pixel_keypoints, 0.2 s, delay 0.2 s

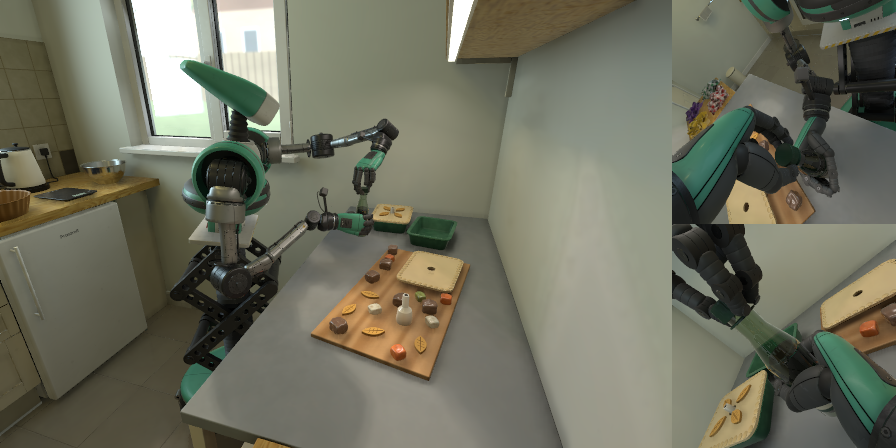R 120 -27 1249, 61 -12 78, 79 22 -58, 0, tips 15 40 122, 21 52 123, 4 48 122, -12 51 122, -27 60 108. L 96 -118 1176, 0 93 36, 68 -26 69, 24, tips 15 -27 124, 24 -66 126, 6 -65 125, -10 -40 65, -21 -40 59. Base. Camera 540, 0 -93 -36

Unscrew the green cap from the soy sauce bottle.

R513493500529487500534488500t500516495i500492497m500499499l502497499 L528396500528447496525450504t502477493i498513496m499511496r500500496l501499496 B500500500
